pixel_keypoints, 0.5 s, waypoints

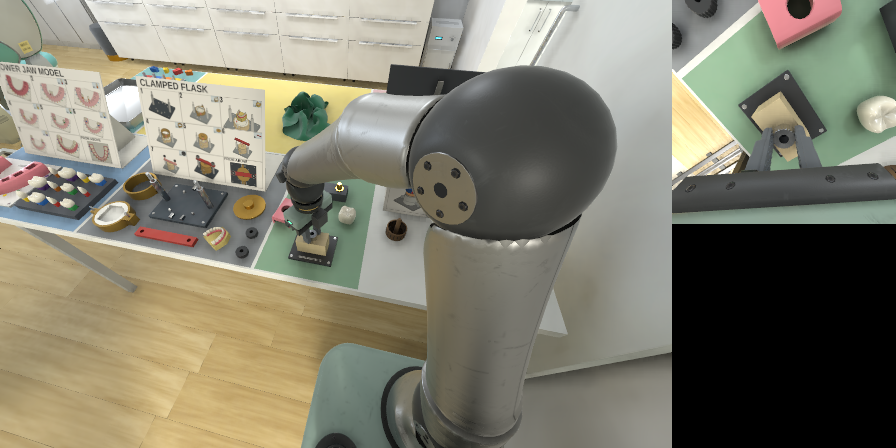R -62 27 650, 0 60 80, 66 -60 45, 26. Camera 605, 0 -60 -80

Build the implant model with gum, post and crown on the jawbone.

R470459477461526459486489500
